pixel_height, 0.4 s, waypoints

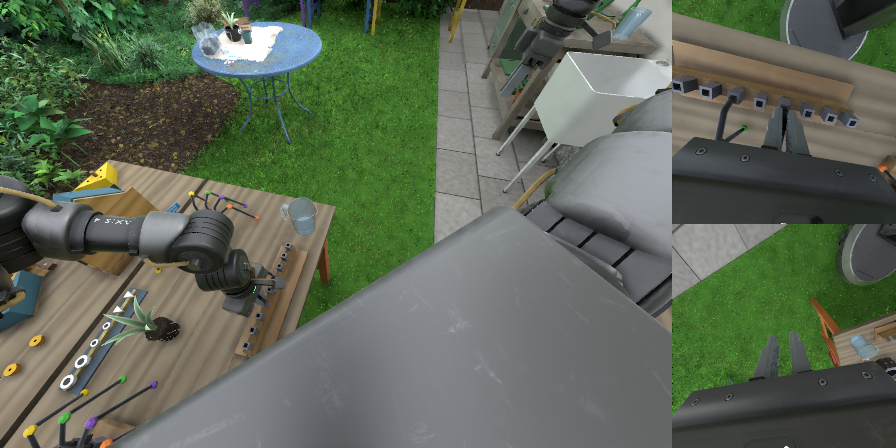R 428 291 586, -12 99 6, -45 0 -89, 16. L -201 606 151, 4 100 -1, -25 0 -97, 7. Base. Camera 717, 0 84 54, 100 0 0

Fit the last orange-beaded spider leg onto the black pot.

R506088426 L254295138500496500493 B500500500
